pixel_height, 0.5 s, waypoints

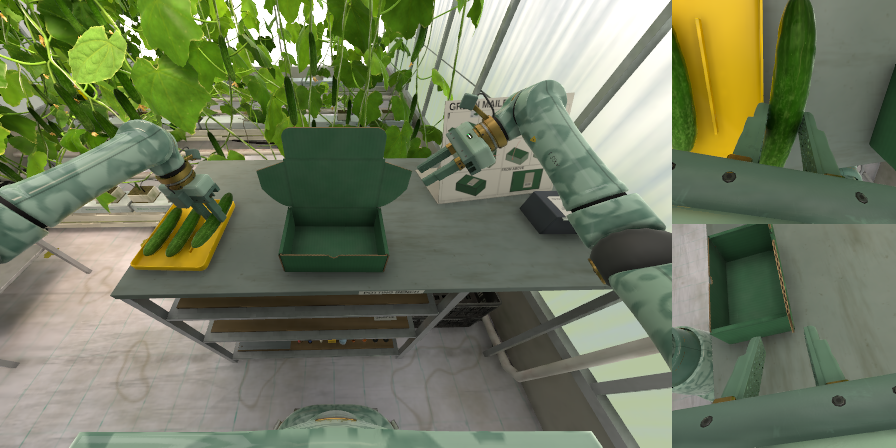R 210 314 432, -72 69 1, 2 0 100, 40. L -315 424 399, 19 98 2, 96 -18 -20, 31. Base. Head 0 49. Camera 512, 0 75 66, 100 0 0

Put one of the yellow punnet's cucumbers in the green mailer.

R425173198 L231214124518554518497
